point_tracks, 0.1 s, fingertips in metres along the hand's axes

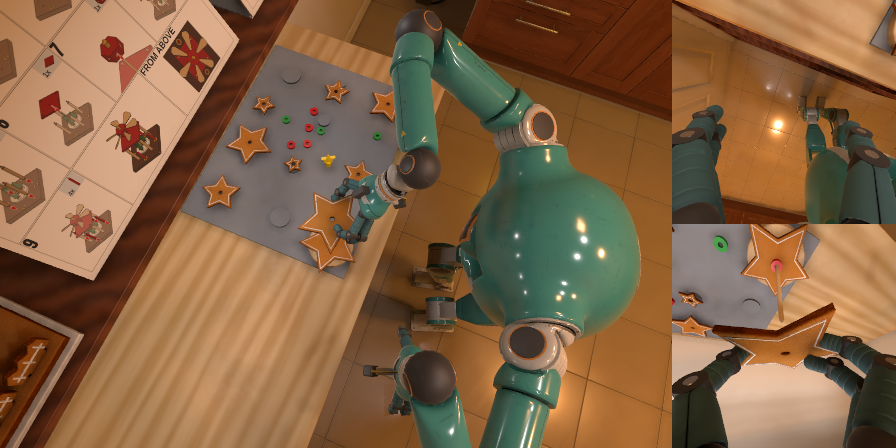R 7 -16 858, -60 35 72, 11 93 -35, 66, tips 0 -47 145, 12 43 139, -12 28 135. L 127 290 780, -2 31 95, 10 -94 31, 126, tips 0 75 145, 12 -74 147, -12 -74 147. Base. Camera 1058, 2 -31 -95
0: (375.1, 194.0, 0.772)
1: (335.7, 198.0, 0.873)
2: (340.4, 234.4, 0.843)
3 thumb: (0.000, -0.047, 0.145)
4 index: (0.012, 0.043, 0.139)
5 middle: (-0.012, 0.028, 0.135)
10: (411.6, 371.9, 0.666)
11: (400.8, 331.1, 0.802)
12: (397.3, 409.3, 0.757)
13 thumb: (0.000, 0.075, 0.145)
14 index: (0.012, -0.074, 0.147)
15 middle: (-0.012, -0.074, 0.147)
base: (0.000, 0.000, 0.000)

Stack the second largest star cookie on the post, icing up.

0: (373.9, 195.4, 0.778)
1: (335.5, 201.9, 0.878)
2: (339.0, 231.9, 0.853)
3 thumb: (0.000, -0.036, 0.145)
4 index: (0.012, 0.027, 0.137)
5 middle: (-0.012, 0.028, 0.136)
10: (411.8, 372.1, 0.666)
11: (400.9, 331.1, 0.802)
12: (397.5, 409.4, 0.757)
